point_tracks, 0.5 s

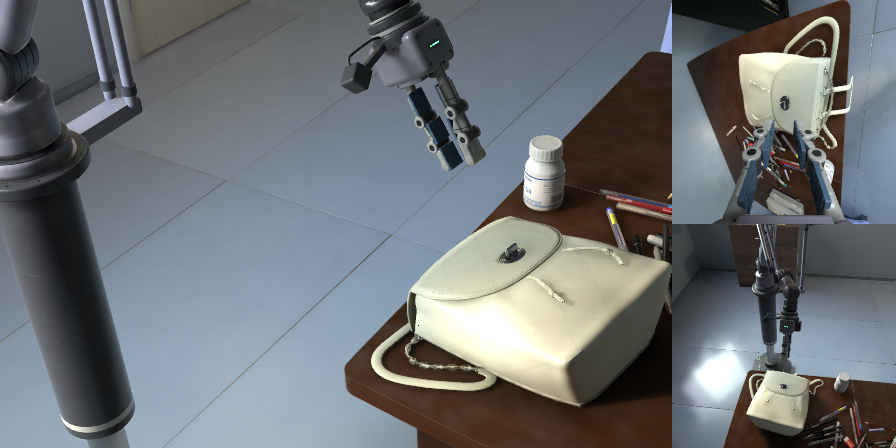R 137 -83 1066, 46 86 20, -56 11 82, 26. Camera 750, -7 -83 -56
0: (410.2, 52.2, 1.042)
1: (471.7, 145.2, 1.047)
2: (444.2, 152.1, 1.085)

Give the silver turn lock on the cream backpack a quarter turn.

done
